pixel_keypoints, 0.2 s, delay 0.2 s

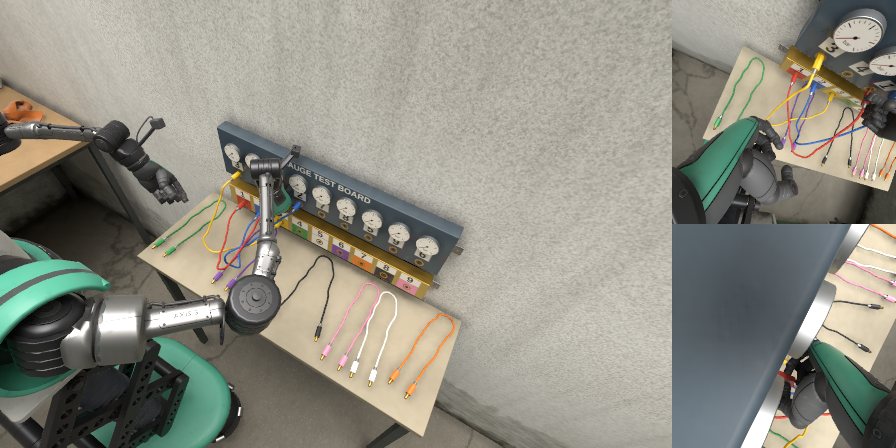R -194 -76 1012, -50 -6 86, 57 73 38, 0, tips 16 38 104, 18 61 107, 6 45 62, -10 44 56, -22 42 51. L -409 -56 906, 60 80 2, 8 -4 -100, 15, tips 17 -26 106, 17 -68 108, 6 -43 74, -10 -40 66, -21 -39 59. Base. Camera 967, 8 -63 -77

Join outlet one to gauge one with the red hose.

R452454507435452508438457504t507528479i507470476m500500500r500500500l500500500 L321414501345466501350468501t500500500i500501500m500500500r500500500l500500500 B500500500
